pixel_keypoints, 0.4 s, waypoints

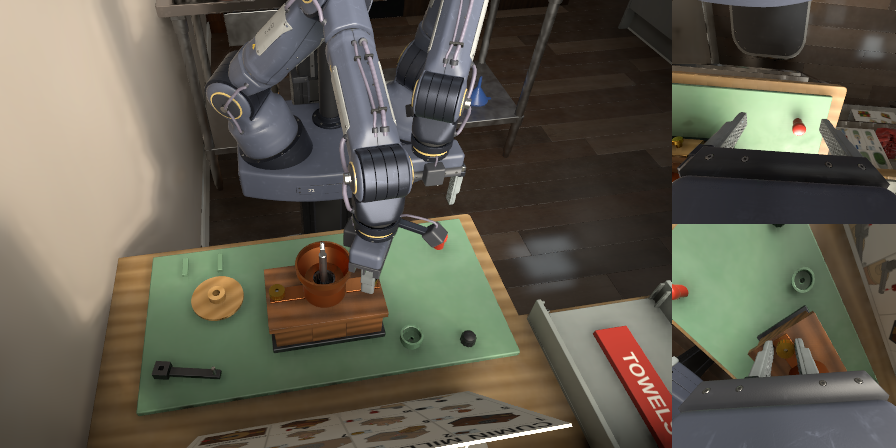R 58 86 806, 0 68 74, -33 70 -64, 31. L 161 -45 929, 0 67 74, 99 -12 10, 105. Base. Camera 758, 0 -68 -74

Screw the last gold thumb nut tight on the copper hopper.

R538503500524561497544593502 L592388500615457500551468500 B500500500
